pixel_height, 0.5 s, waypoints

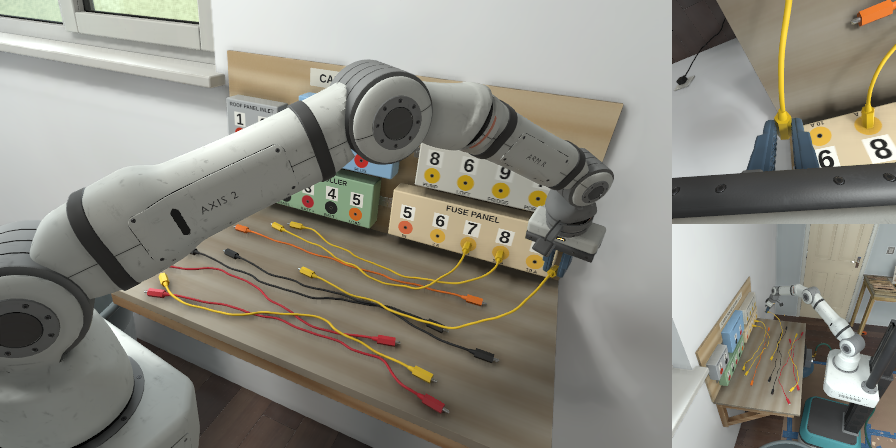R 436 439 680, 25 92 30, -76 -1 65, 15. Camera 547, 3 48 88, 100 -6 0

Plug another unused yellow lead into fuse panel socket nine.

R534268068511471492486
